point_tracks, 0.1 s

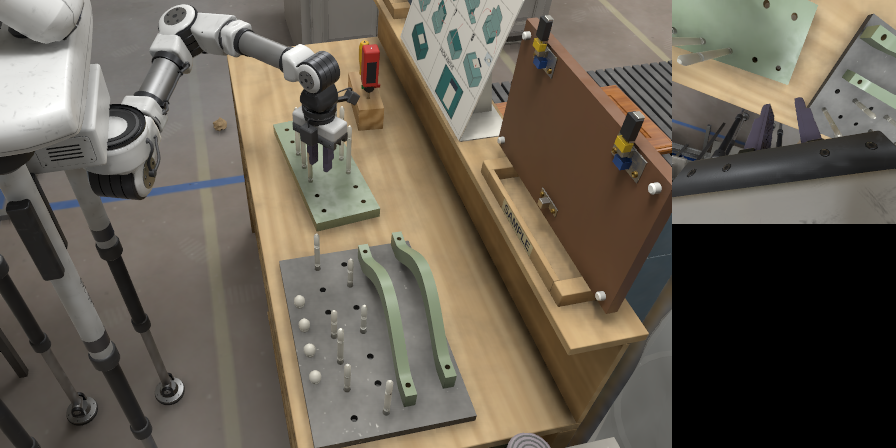R -33 -134 1349, 0 69 72, 78 45 -44, 29. Camera 1079, 0 -69 -72
0: (318.5, 115.7, 1.262)
1: (311.1, 156.3, 1.359)
2: (328.3, 165.5, 1.338)

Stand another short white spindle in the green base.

0: (316.7, 137.6, 1.230)
1: (309.3, 177.7, 1.327)
2: (326.8, 187.5, 1.306)
